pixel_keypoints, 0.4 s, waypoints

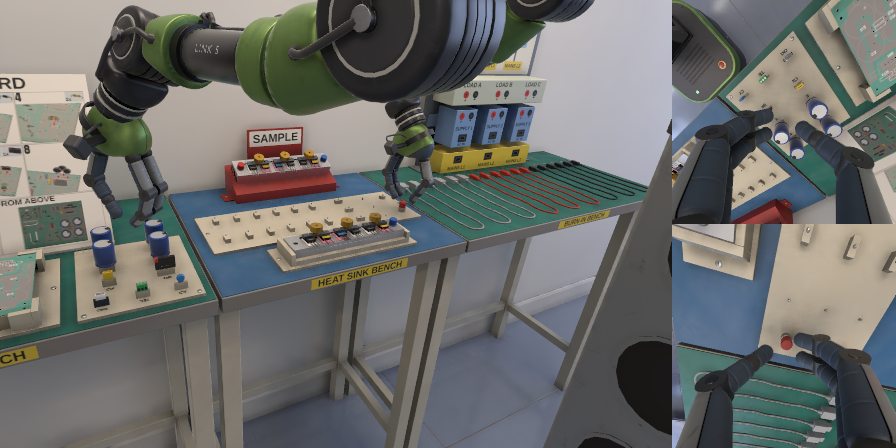R 152 -67 964, -8 90 44, -75 -34 57, 23, tips 0 -21 145, 12 19 146, -12 20 146. L -296 -18 629, -7 90 44, -96 -19 22, 24, tips 0 21 145, 12 -20 146, -12 -20 146. Base. Camera 392, 7 -90 -43

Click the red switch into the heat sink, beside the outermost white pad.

R575385507576469505558459509t500500500i500500500m500500500 L281355500279475501307484499t500500500i500501500m500501500 B500500500
